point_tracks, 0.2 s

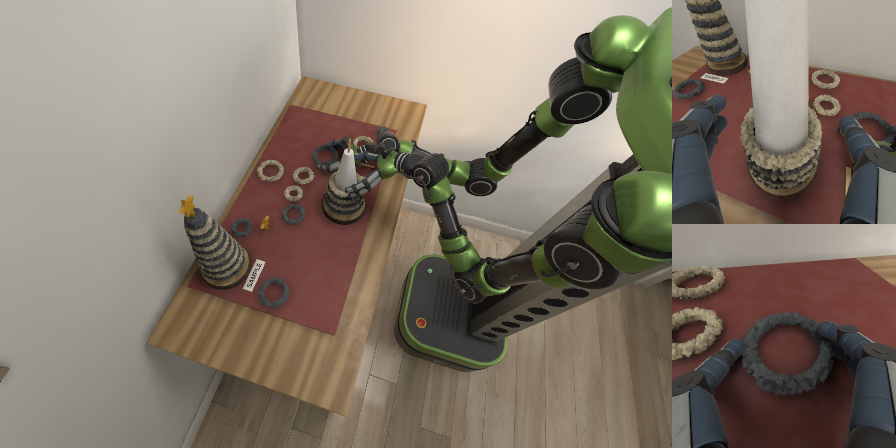R -35 -254 1214, -79 -17 58, 45 -81 37, 84, tips 0 -52 145, 12 43 147, -12 57 146. L 47 -149 983, -91 22 35, 2 -82 58, 120, tips 0 70 146, 12 -67 147, -12 -69 146. Base. Camera 1771, 3 -50 -86
0: (352.2, 156.2, 1.144)
1: (318.9, 164.9, 1.195)
2: (332.0, 144.4, 1.234)
3: (0.000, -0.052, 0.145)
4: (0.012, 0.043, 0.147)
5: (-0.012, 0.057, 0.146)
10: (389.2, 162.1, 0.941)
11: (350.5, 157.1, 1.024)
12: (350.6, 191.2, 0.943)
13: (0.000, 0.070, 0.146)
14: (0.012, -0.067, 0.147)
15: (-0.012, -0.069, 0.146)
base: (0.000, 0.000, 0.000)

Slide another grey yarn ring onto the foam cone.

0: (353.9, 148.1, 1.101)
1: (320.2, 156.0, 1.154)
2: (331.8, 137.8, 1.188)
3: (0.000, -0.044, 0.146)
5: (-0.012, 0.045, 0.147)
10: (385.2, 143.7, 0.881)
11: (344.6, 141.9, 0.967)
12: (345.4, 176.9, 0.885)
14: (0.012, -0.068, 0.147)
15: (-0.012, -0.068, 0.146)
